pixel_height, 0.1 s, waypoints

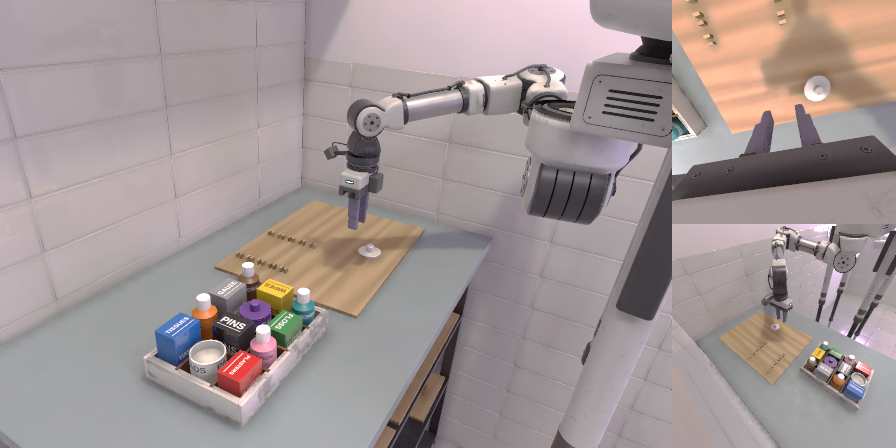R 71 436 918, 0 100 0, 46 0 89, 31. Base. Camera 562, 2 44 90, 100 -6 0

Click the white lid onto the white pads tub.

R370230073500501500500 B500500500
